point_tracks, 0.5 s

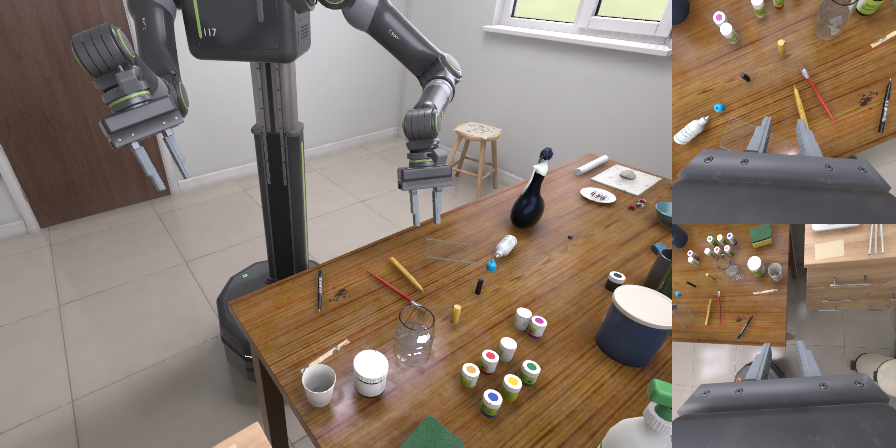R -274 -77 672, 37 88 30, -75 47 -46, 36. L 204 -10 907, 10 97 21, -99 11 -5, 36. Camera 626, 0 -84 -54
0: (133.5, 107.2, 0.636)
1: (186.4, 169.8, 0.685)
2: (155.0, 183.9, 0.660)
10: (422.9, 165.0, 0.882)
11: (413.4, 219.9, 0.906)
12: (437.7, 217.2, 0.909)

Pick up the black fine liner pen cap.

0: (129.8, 113.1, 0.633)
1: (194.5, 164.6, 0.689)
2: (174.7, 180.0, 0.646)
10: (436.8, 183.6, 0.911)
11: (436.6, 238.2, 0.903)
12: (458.8, 233.2, 0.915)
